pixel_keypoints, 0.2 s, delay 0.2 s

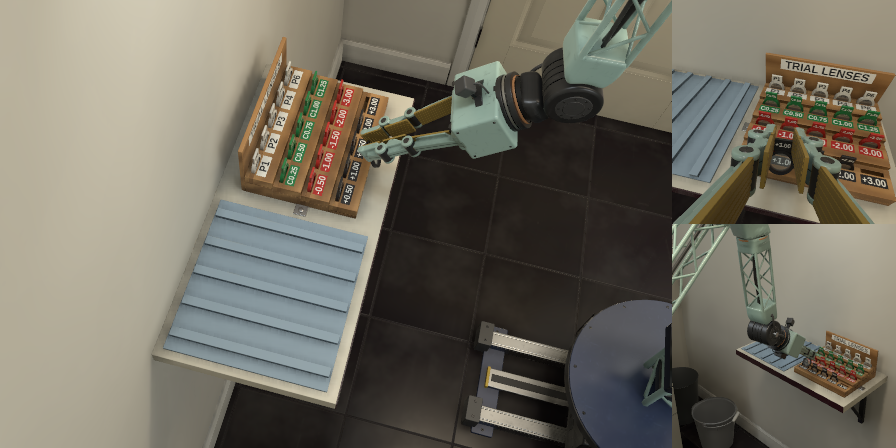R 68 -139 1264, -83 20 53, 13 -84 52, 22. Base. Camera 1146, 6 -48 -87

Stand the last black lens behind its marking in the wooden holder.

R618312559551328545554308540 B500500500
